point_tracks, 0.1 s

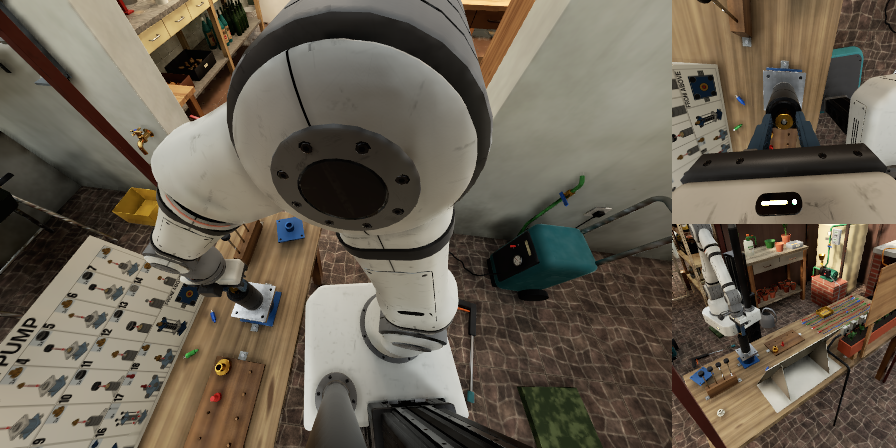R -249 152 548, 1 52 86, 100 0 -1, 33. Base. Camera 788, 0 -52 -85
0: (209.1, 268.3, 0.446)
1: (222.2, 285.2, 0.549)
2: (243.9, 285.3, 0.548)
base: (0.000, 0.000, 0.000)

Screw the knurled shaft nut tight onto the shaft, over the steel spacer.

0: (209.0, 268.4, 0.445)
1: (224.9, 285.3, 0.548)
2: (241.2, 285.3, 0.548)
